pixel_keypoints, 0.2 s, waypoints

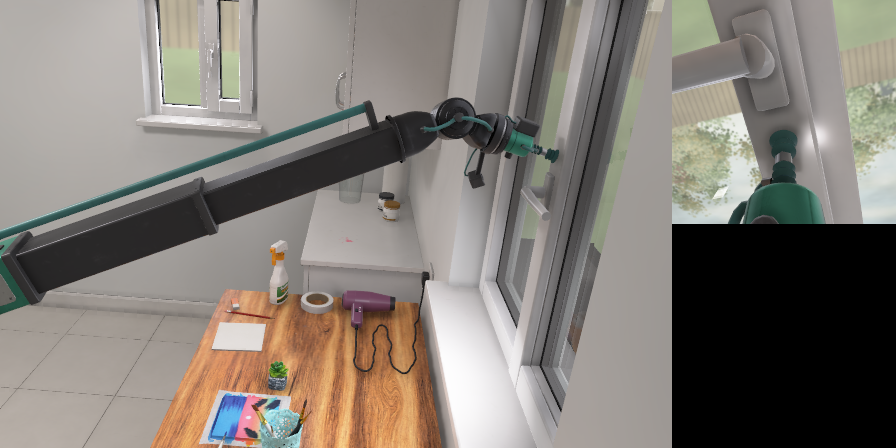R 378 -115 989, 94 31 9, 4 -38 92, 40. Camera 1780, 5 -92 -38

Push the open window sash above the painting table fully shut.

R660365501729407500718393500
